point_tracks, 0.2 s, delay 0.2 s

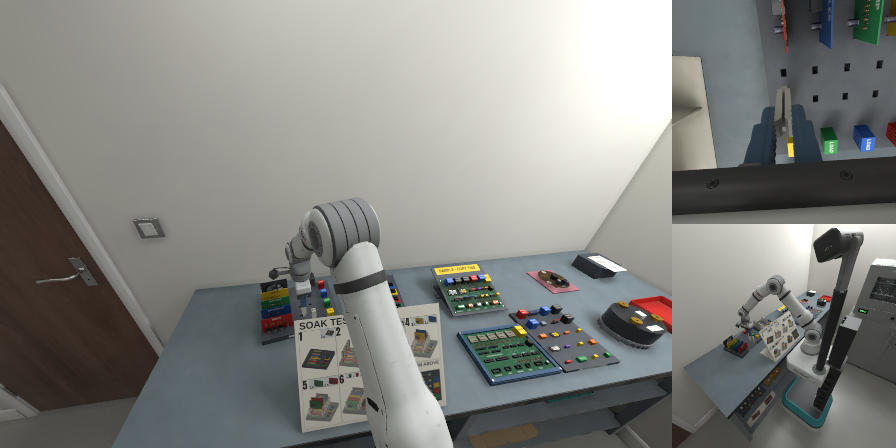R -118 279 808, -1 87 49, -28 -47 84, 13. Base. Camera 791, 0 -87 -49
0: (299.9, 275.2, 0.750)
1: (303.0, 303.9, 0.795)
2: (301.6, 297.1, 0.822)
base: (0.000, 0.000, 0.000)

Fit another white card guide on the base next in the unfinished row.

0: (318.6, 256.8, 0.739)
1: (320.2, 285.6, 0.789)
2: (319.2, 281.7, 0.806)
